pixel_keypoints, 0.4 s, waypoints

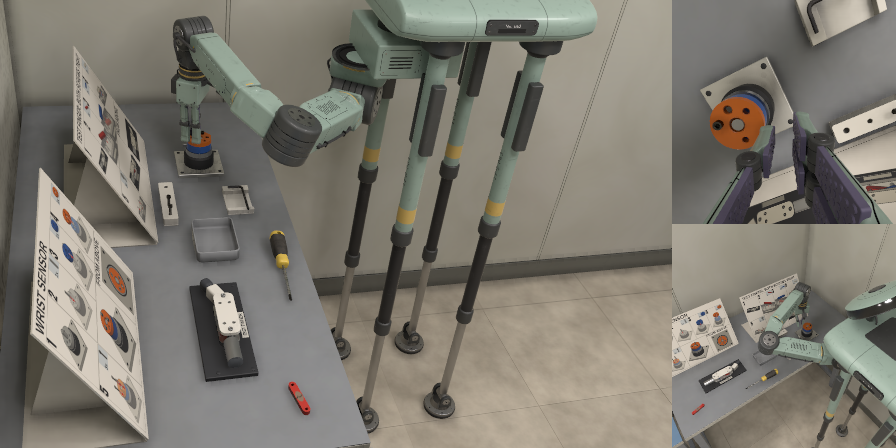R -333 -213 1849, -11 80 59, -18 57 -80, 16. Base. Camera 1075, 11 -80 -59

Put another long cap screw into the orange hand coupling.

R349308477345373476354384480 B500500500
